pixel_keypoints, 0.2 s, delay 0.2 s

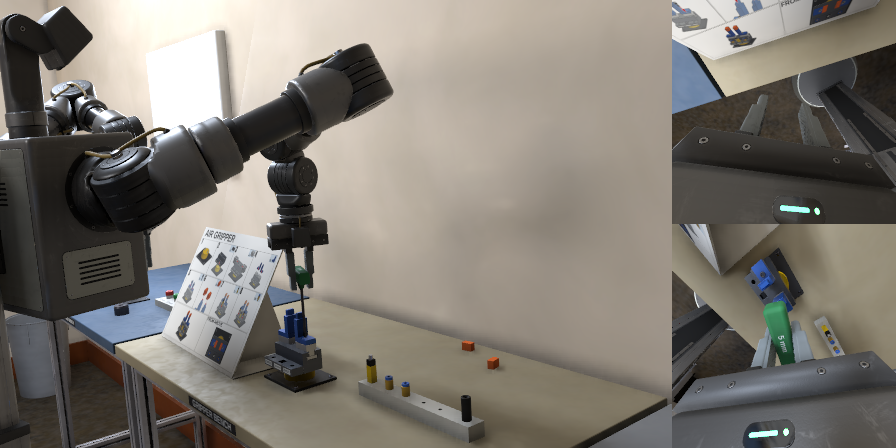R -67 114 1360, 7 99 14, 97 -11 24, 21. L -426 90 1559, 7 99 14, 9 13 -99, 44. Base. Camera 500, -7 -99 -14

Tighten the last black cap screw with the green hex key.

R459496501459587507468587493 L304479500 B500500500
